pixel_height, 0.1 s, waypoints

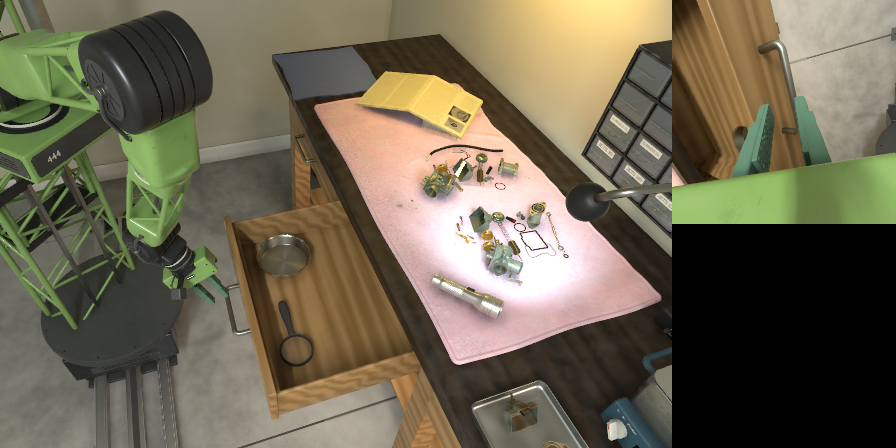R -235 962 652, 48 88 -6, -85 44 -30, 26. Base. Camera 1077, 3 73 69, 100 -4 0

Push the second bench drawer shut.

R229309062495496500500 B500500500
